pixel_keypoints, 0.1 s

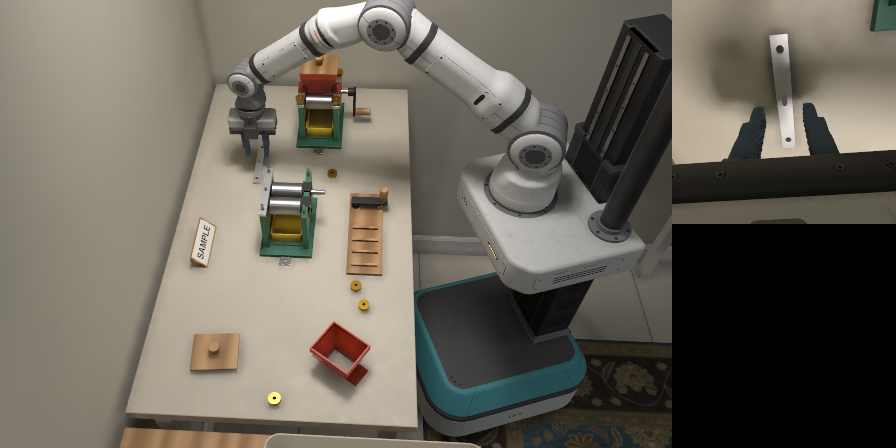R -199 -186 1564, 1 64 77, 100 2 -4, 36. Base. Camera 1142, -1 -63 -77

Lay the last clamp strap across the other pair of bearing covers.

R416340505411394505433394505
